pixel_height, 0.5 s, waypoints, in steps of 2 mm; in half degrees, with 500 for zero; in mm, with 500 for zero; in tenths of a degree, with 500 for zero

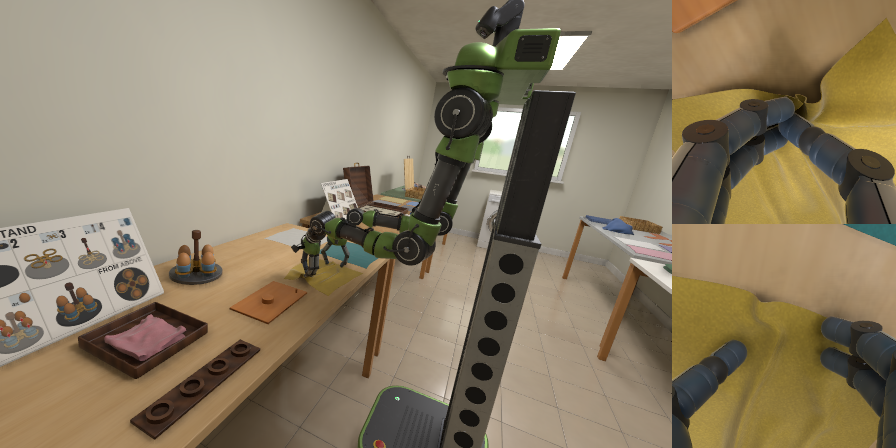R 55 543 1347, 1 100 0, 100 -1 -9, 51, tips 0 -35 145, 12 33 147, -12 33 146. L -52 521 1154, 1 100 -1, -59 1 81, 0, tips 0 5 145, 12 -2 146, -12 -3 147. Base. Camera 1381, 3 26 97, 99 -11 0

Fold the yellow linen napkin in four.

R334262418500500500490t500506501i500494500m500496501 Lt500476486i500518490m500521489 B500500500
